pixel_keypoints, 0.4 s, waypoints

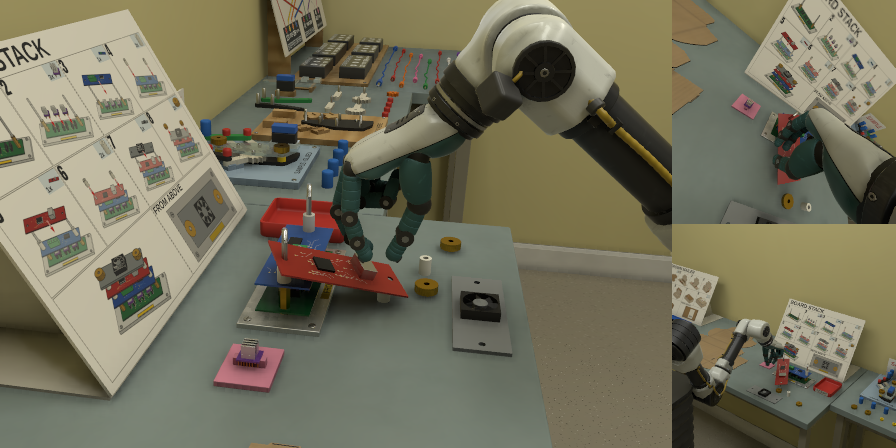R 41 21 655, -5 92 39, -98 -12 15, 12, tips 15 33 124, 24 58 125, 7 61 126, -10 41 65, -21 39 59. Base. Camera 372, 3 -92 -40

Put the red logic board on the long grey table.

R571343548568537521514501556t500485500i500517500m500515500r500500500l500501500 B500500500
